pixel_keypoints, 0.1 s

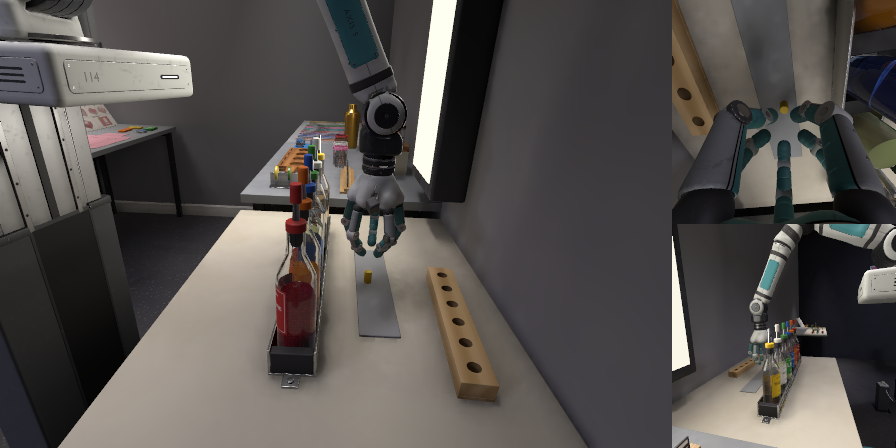R 70 42 705, -5 92 39, -44 -37 82, 35, tips 0 -25 146, 25 -9 146, 15 21 146, -15 21 147, -24 -8 146. Base. Camera 401, 4 -92 -39

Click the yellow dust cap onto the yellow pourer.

R538459513541554508526534515t500500500i500500500m501501500r500500500l500500500 B500500500
